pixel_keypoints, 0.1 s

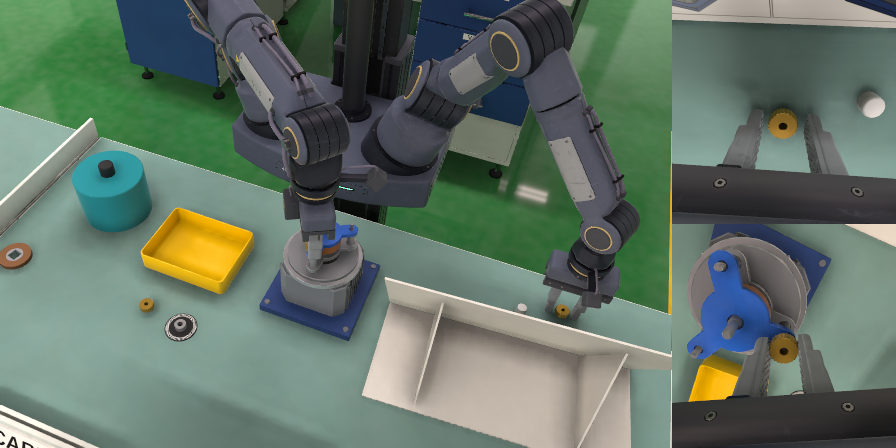R -35 32 961, -5 66 75, 14 74 -65, 23. L 408 153 1099, -5 67 74, -94 -29 20, 36. Base. Camera 916, 4 -67 -74

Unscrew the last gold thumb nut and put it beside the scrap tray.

R478446497473521488481533507 L747563500 B500500500
